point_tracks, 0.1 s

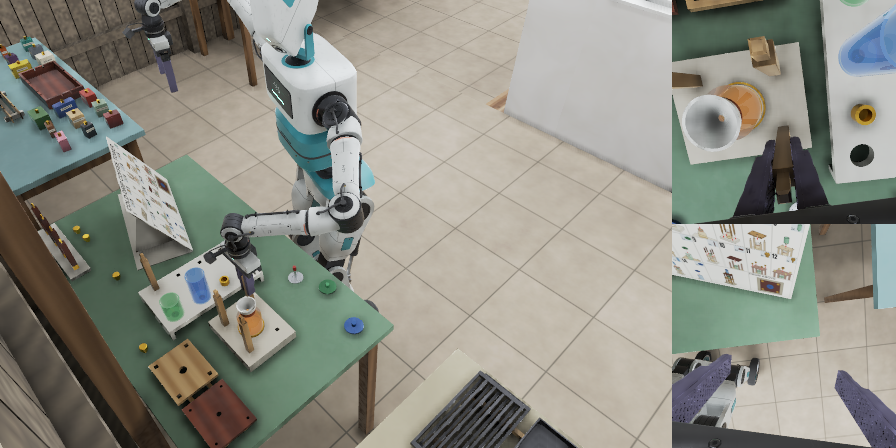R -582 -503 1866, 3 70 71, -46 -62 63, 128. L -263 191 1605, 3 70 71, -68 -51 53, 17. Base. Camera 2112, -3 -70 -72
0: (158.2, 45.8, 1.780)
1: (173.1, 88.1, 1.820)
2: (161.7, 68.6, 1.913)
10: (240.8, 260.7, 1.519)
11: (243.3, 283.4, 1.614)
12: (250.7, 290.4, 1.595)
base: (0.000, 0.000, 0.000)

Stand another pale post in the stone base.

0: (158.1, 45.9, 1.781)
1: (173.0, 88.1, 1.820)
2: (161.6, 68.7, 1.913)
10: (240.9, 260.8, 1.520)
11: (242.3, 282.5, 1.618)
12: (251.8, 291.6, 1.592)
